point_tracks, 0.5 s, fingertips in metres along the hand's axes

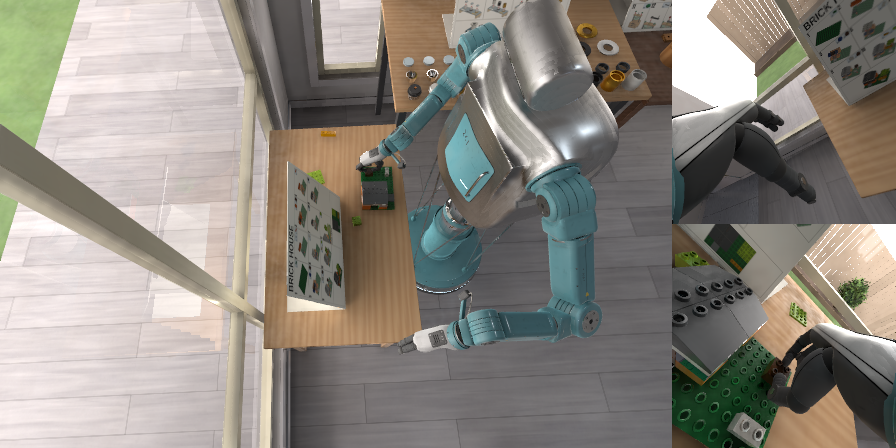R 132 -214 1491, 3 37 93, -100 5 1, 8, tips 18 30 107, 18 62 108, 7 45 63. L 232 314 1000, 2 37 93, 97 -25 7, 96, tips 15 12 123, 21 -106 124, 4 -106 125. Base. Camera 1332, -2 -37 -93
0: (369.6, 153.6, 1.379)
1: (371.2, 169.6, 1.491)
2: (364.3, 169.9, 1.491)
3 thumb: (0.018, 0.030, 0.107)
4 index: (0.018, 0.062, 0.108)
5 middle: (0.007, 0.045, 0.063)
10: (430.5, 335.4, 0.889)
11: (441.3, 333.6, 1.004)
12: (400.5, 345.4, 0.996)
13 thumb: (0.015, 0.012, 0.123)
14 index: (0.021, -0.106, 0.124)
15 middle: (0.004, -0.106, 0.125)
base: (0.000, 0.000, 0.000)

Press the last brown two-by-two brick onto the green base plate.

0: (370.3, 155.1, 1.394)
1: (370.9, 170.9, 1.505)
2: (366.0, 171.1, 1.505)
3 thumb: (0.019, 0.038, 0.104)
4 index: (0.020, 0.053, 0.104)
5 middle: (0.007, 0.044, 0.063)
10: (430.4, 335.4, 0.889)
11: (441.2, 333.6, 1.004)
12: (400.4, 345.3, 0.996)
